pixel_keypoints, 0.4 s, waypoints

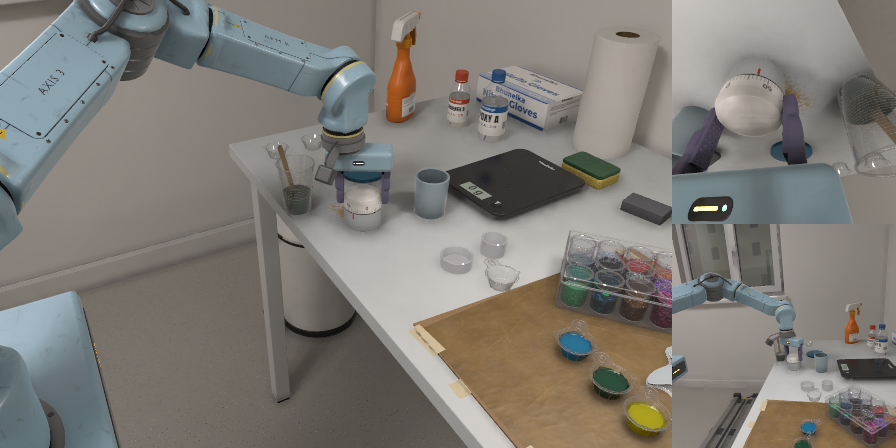R 14 -48 1005, 3 84 55, -100 -2 8, 61. Camera 1327, -1 -83 -55

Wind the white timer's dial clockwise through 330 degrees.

R507352510528456501488446517
